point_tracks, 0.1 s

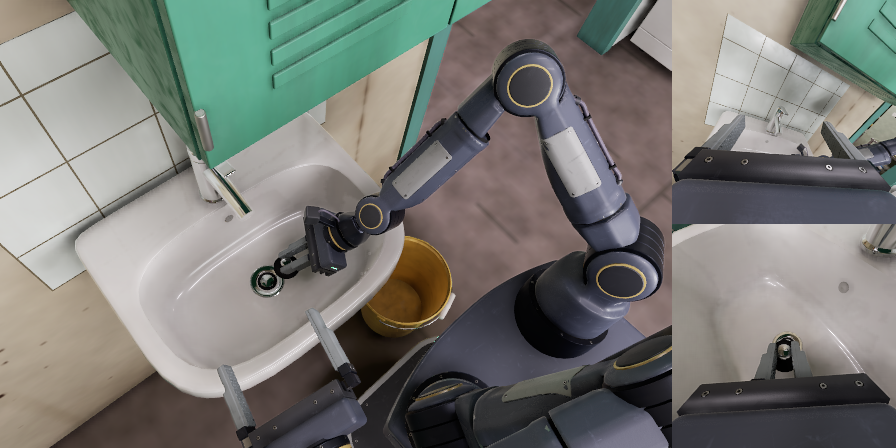R -93 72 1059, -75 41 52, -17 -88 45, 20. L -73 141 629, -46 -77 45, 83 -55 -8, 110. Camera 1862, 5 -46 -89
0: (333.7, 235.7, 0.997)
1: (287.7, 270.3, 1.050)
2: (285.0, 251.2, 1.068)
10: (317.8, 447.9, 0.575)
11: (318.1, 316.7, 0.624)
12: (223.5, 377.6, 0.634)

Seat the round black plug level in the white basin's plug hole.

0: (324.8, 239.6, 1.008)
1: (279.1, 268.8, 1.066)
2: (277.8, 259.4, 1.074)
10: (317.7, 447.8, 0.575)
11: (318.0, 316.7, 0.624)
12: (223.3, 377.5, 0.634)
